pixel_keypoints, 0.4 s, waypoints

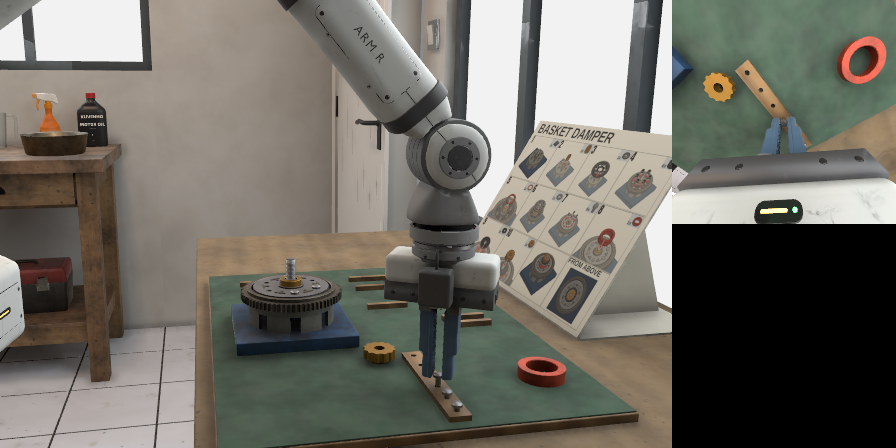R 109 149 717, -1 98 20, 95 7 -32, 10. Base. Camera 1155, 0 -98 -21

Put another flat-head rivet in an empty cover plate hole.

R556449546545608542563611546 B500500500
